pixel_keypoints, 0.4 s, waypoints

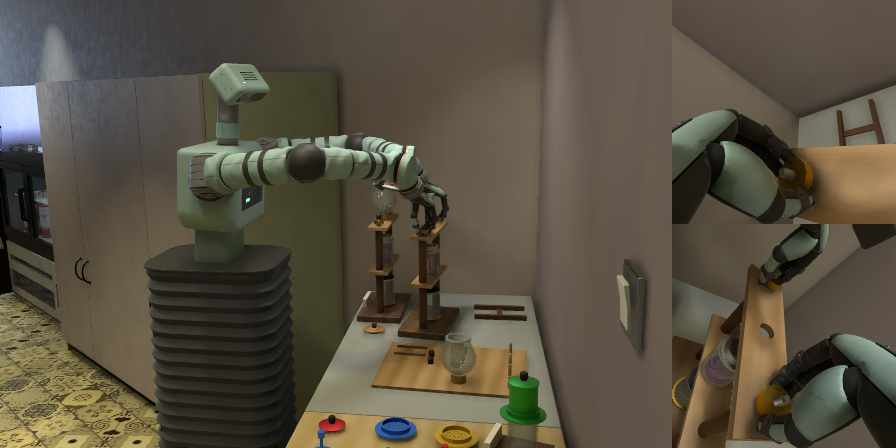R 234 14 1911, 3 98 19, 78 -14 61, 22, tips 11 21 104, 18 56 106, 4 56 105. L 291 -18 2069, 2 98 19, -91 9 -40, 22, tips 14 -21 104, 18 -57 105, 3 -55 104. Base. Camera 697, -3 -98 -20

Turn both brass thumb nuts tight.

R585439500580506508590506493t503513497i499490497m500498499 L598429501594489507603490495t500488497i500508498m500502499 B500500500
